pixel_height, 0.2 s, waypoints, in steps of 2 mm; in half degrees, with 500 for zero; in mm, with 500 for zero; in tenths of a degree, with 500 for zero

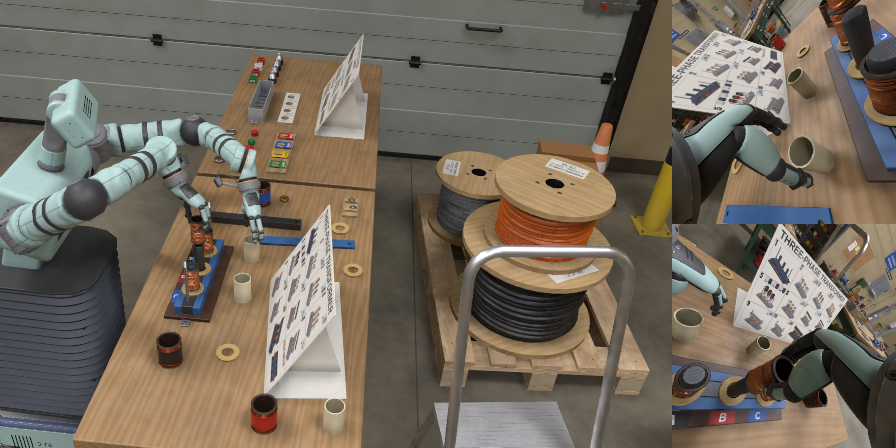R -300 1065 1484, 0 100 0, 83 0 -56, 32, tips 13 15 105, 17 60 106, 4 59 105. L -170 1169 1600, 0 100 0, -43 0 90, 69, tips 13 2 105, 18 -80 106, 4 -80 106. Base. Camera 2085, 3 58 82, 100 -6 0

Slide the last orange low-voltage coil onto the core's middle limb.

R196224507500500500485t501514498i500490498m500496499 L251231458500500500501t500501500i500500500m500500500 B500500500
